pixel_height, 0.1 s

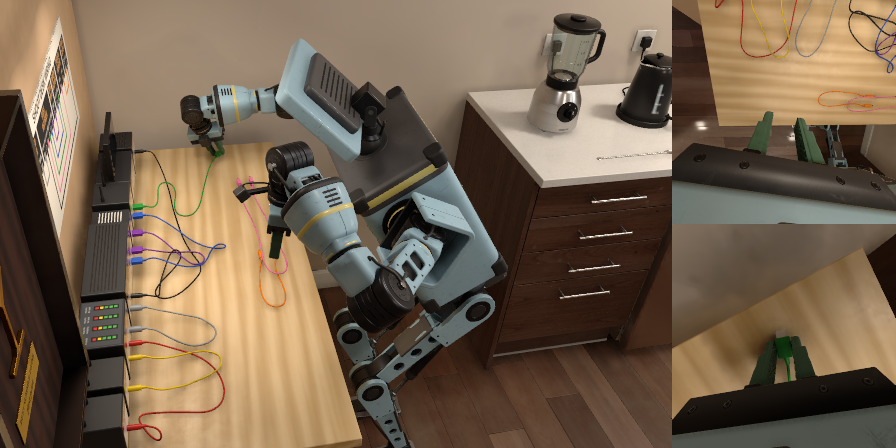R -348 1164 1969, 28 90 34, 96 -27 -10, 22. L -85 863 1084, -14 99 0, 0 0 100, 31. Base. Camera 1184, 3 59 80, 100 -5 0

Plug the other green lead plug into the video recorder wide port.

R218152014501500518497 L274245320 B500500500
